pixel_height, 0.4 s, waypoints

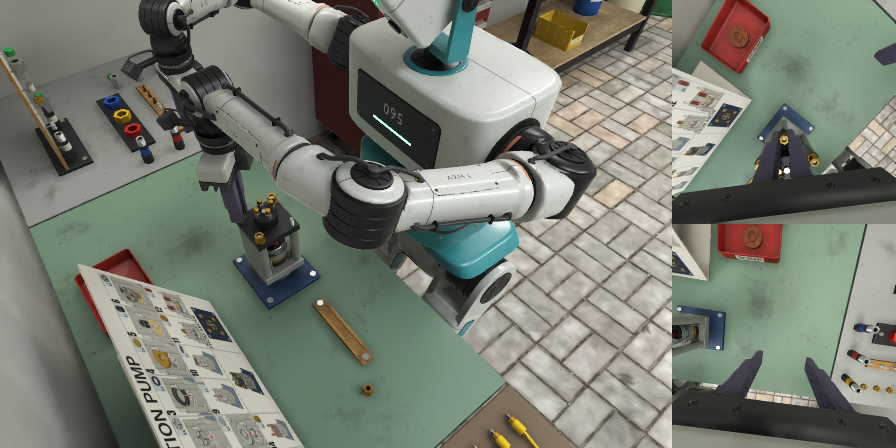R -307 623 785, 0 100 0, -60 0 80, 77. L -191 633 572, 0 100 0, 11 0 99, 14. Base. Camera 815, -1 76 65, 100 1 0

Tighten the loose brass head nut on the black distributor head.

R197135192 L238212183499608500486 B500500500
